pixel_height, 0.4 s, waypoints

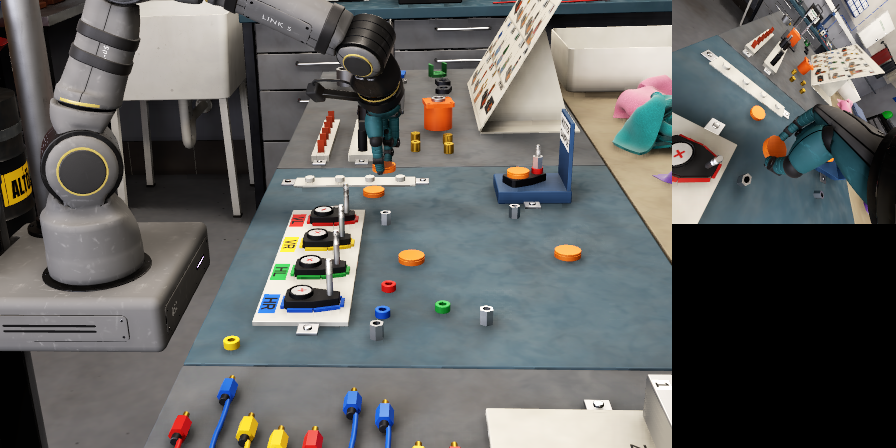R 56 385 1222, 1 100 0, 33 0 94, 17, tips 13 18 104, 13 59 105, 6 37 53. Base. Camera 469, -1 37 93, 100 4 0

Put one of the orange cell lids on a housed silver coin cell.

R325189078500475501485t501512497i501488497m500500500 B500500500
